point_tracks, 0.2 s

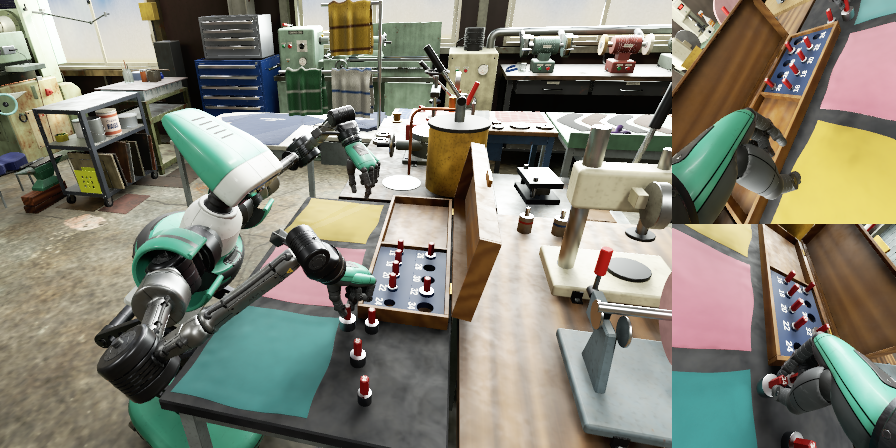R 24 168 846, 4 88 47, 69 -36 62, 2, tips 15 34 124, 16 57 125, 6 44 65, -10 41 58, -21 40 52. L 70 -92 1211, 3 88 47, -59 -36 72, 25, tips 15 -19 125, 15 -75 125, 7 -44 74, -10 -40 66, -21 -39 59. Base. Camera 606, -3 -88 -47
0: (345.1, 256.4, 0.790)
1: (343.1, 309.6, 0.840)
2: (350.4, 304.3, 0.853)
3: (0.015, 0.034, 0.124)
4: (0.016, 0.057, 0.125)
5: (0.006, 0.044, 0.065)
6: (-0.010, 0.041, 0.058)
7: (-0.021, 0.040, 0.052)
10: (359.4, 150.6, 1.155)
11: (354.5, 188.5, 1.227)
12: (364.5, 193.4, 1.195)
13: (0.015, -0.019, 0.125)
14: (0.015, -0.075, 0.125)
15: (0.007, -0.044, 0.074)
16: (-0.010, -0.040, 0.066)
17: (-0.021, -0.039, 0.059)
base: (0.000, 0.000, 0.000)

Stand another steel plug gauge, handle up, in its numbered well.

0: (344.8, 248.4, 0.781)
1: (343.0, 302.4, 0.832)
2: (349.9, 297.6, 0.844)
3: (0.017, 0.051, 0.118)
4: (0.019, 0.041, 0.119)
5: (0.006, 0.045, 0.063)
6: (-0.010, 0.041, 0.056)
10: (359.4, 150.5, 1.155)
11: (354.4, 188.5, 1.228)
12: (364.4, 193.4, 1.195)
14: (0.015, -0.074, 0.125)
16: (-0.010, -0.040, 0.065)
